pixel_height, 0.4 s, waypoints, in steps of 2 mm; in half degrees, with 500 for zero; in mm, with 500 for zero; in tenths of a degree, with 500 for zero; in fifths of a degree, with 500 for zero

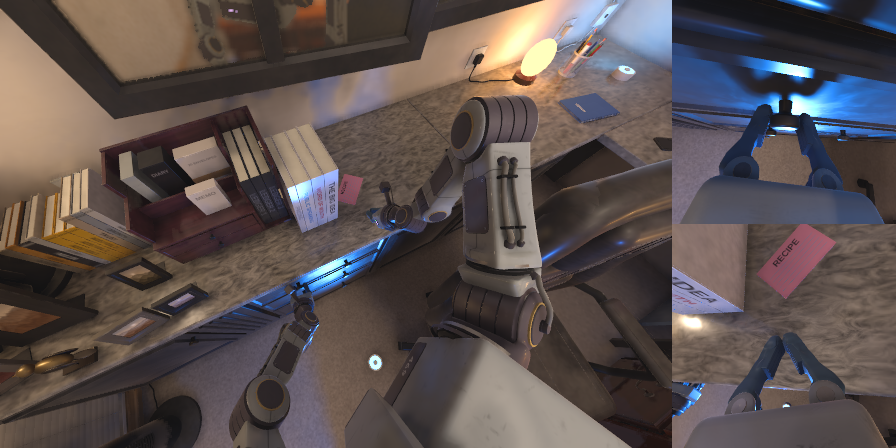R 115 632 352, -40 75 52, 79 0 62, 0. L -134 853 154, -25 66 71, 94 0 33, 26. Base. Head -51 64. Camera 1505, 0 90 44, 100 0 0

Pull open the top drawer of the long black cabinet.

R356179429515494512501 L316328326487500496474 B500500500 E500500
